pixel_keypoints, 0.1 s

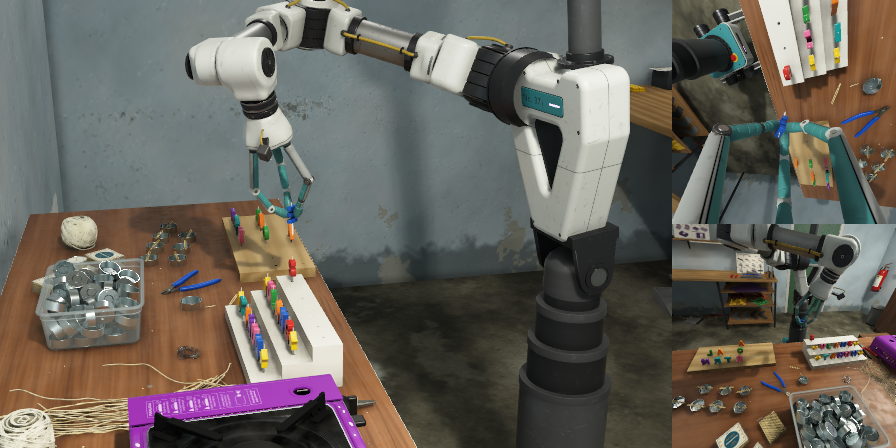R -83 -24 1559, 19 80 57, -86 -14 49, 4, tips 0 -14 199, 5 3 199, -4 3 200. Base. Camera 647, 0 -95 -31

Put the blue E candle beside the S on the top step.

R447413454460500462450499457t500511497i488492494m514492494
